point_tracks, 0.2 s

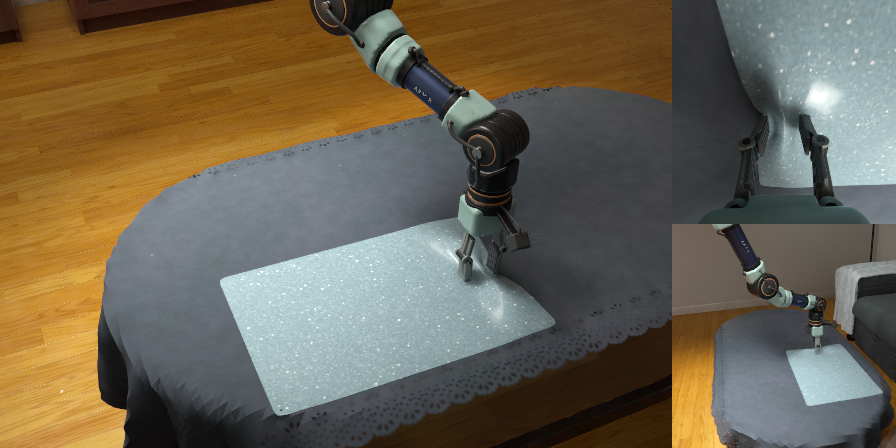R 227 67 1217, 1 79 61, -93 24 -28, 39. Base. Camera 819, -2 -79 -61
0: (486.5, 204.4, 1.144)
1: (494.8, 260.9, 1.226)
2: (462.0, 270.3, 1.209)
base: (0.000, 0.000, 0.000)

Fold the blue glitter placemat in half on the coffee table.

0: (484.7, 205.3, 1.148)
1: (492.1, 261.8, 1.229)
2: (461.5, 270.6, 1.213)
